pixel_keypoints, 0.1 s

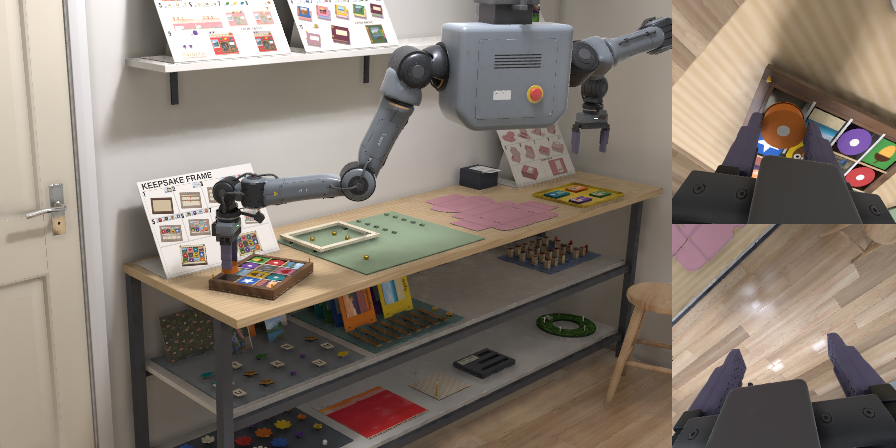R 848 -251 3021, -1 96 28, 96 -7 27, 94. L -302 107 2557, -1 96 28, 15 -28 95, 49. Base. Camera 908, 1 -96 -28

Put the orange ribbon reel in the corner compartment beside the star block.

R753334500 L392495500397551498391560502
